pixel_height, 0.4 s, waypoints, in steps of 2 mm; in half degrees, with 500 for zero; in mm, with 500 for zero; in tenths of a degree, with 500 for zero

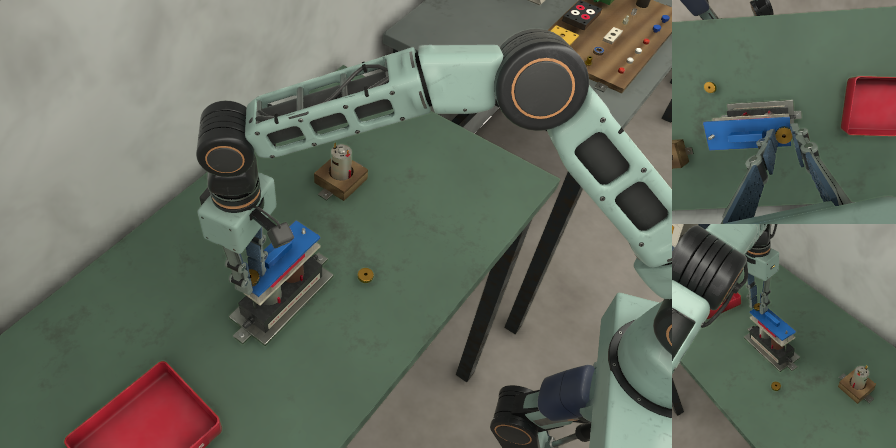R -125 836 562, 0 100 0, -46 0 -89, 26. Base. Camera 1841, 0 79 62, 100 -1 0

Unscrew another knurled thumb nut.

R249273502500503499514 B500500500
